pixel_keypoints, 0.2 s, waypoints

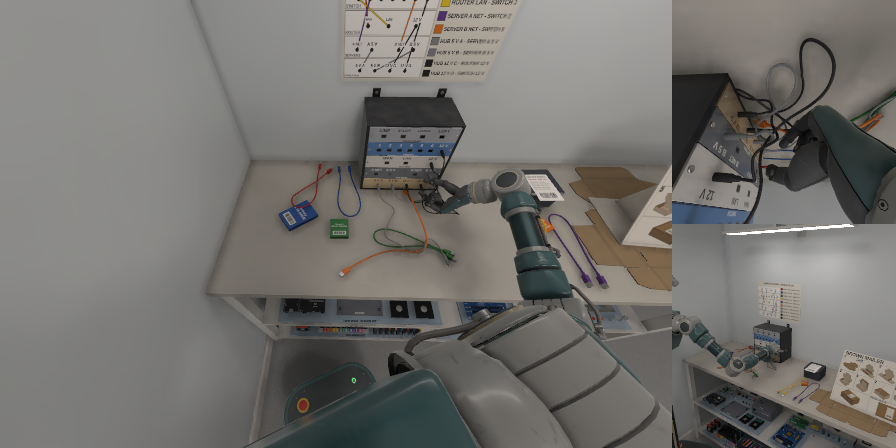R 278 -110 742, -76 -47 44, -8 75 65, 18, tips 19 22 125, 15 65 126, 7 44 74, -10 41 64, -22 39 60. Base. Camera 632, 0 -58 -82

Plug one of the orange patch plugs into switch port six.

R628479484591447484588457479t497507500i500500500m500500500r500500501l501500499
